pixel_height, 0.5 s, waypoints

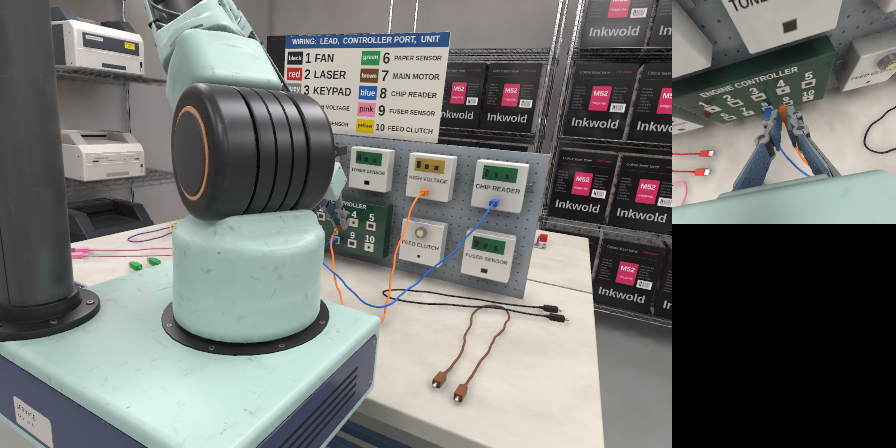R 26 242 1001, 34 71 61, 87 -1 -49, 11. Base. Camera 369, 2 24 97, 100 -7 0

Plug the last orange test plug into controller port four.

R344218130500501500489 B500500500
